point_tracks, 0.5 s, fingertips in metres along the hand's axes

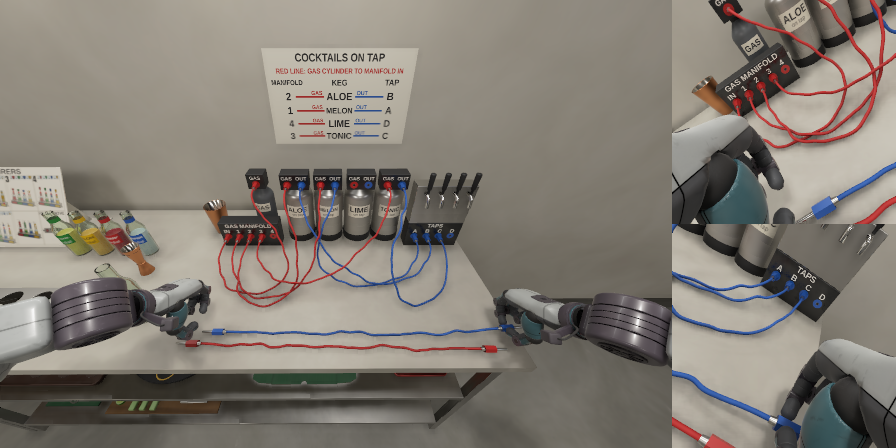R 442 271 584, -1 80 60, 1 -60 80, 1, tips 24 42 133, 27 71 136, 9 55 79. L -347 242 567, 0 80 60, 0 60 -80, 12, tips 24 -35 134, 26 -81 136, 9 -54 93. Base. Head 0 38. Camera 607, 0 -79 -61
0: (529.1, 299.7, 0.511)
1: (507.2, 330.9, 0.575)
2: (502.4, 323.1, 0.592)
3 thumb: (0.024, 0.042, 0.133)
4 index: (0.027, 0.071, 0.136)
5 middle: (0.009, 0.055, 0.079)
10: (177.9, 289.0, 0.495)
11: (194.5, 324.8, 0.554)
12: (200.6, 313.1, 0.579)
13 thumb: (0.024, -0.035, 0.134)
14 index: (0.026, -0.081, 0.136)
15 middle: (0.009, -0.054, 0.093)
base: (0.000, 0.000, 0.000)
head: (-0.001, 0.662)

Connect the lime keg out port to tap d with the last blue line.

0: (531.3, 299.8, 0.511)
1: (509.0, 330.7, 0.576)
2: (504.4, 323.2, 0.592)
3 thumb: (0.027, 0.061, 0.123)
4 index: (0.031, 0.053, 0.124)
10: (181.9, 293.7, 0.506)
11: (197.9, 328.2, 0.565)
12: (203.8, 316.6, 0.590)
